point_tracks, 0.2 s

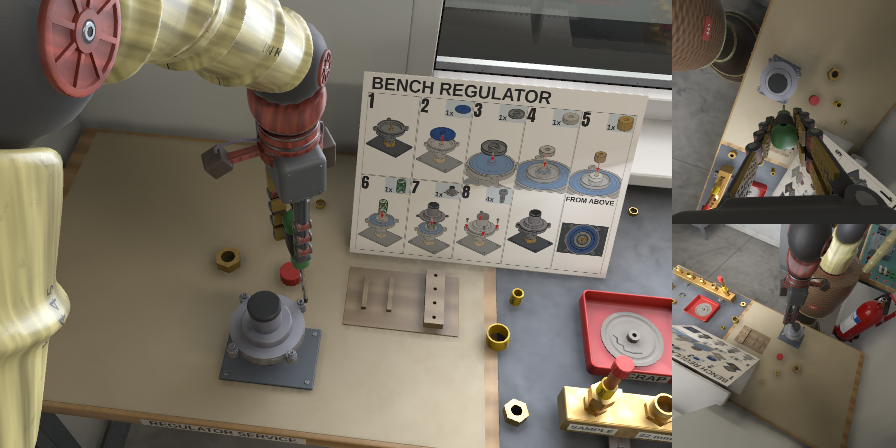R -50 16 866, -1 61 79, -36 -74 56, 30. Camera 950, 1 -61 -79
0: (290.9, 171.6, 0.770)
1: (301.8, 251.2, 0.851)
2: (288.5, 220.8, 0.880)

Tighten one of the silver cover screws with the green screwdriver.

0: (291.9, 171.2, 0.771)
1: (309.4, 243.7, 0.859)
2: (283.7, 227.6, 0.874)
